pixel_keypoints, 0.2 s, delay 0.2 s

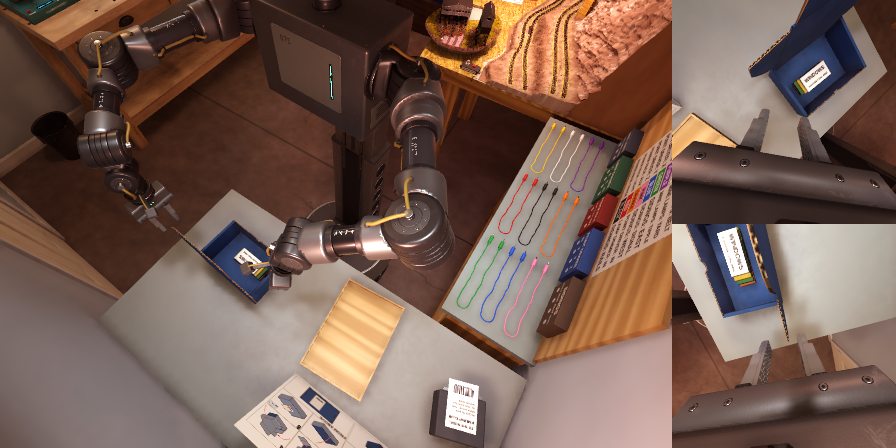R -487 -7 998, 12 54 83, -63 69 -35, 36. L -166 133 920, -33 33 88, -1 -94 34, 41. Base. Camera 1088, -3 -48 -88

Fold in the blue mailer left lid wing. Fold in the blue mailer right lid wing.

R308457500340485500325505500 L428598456431591466417614467 B500500500
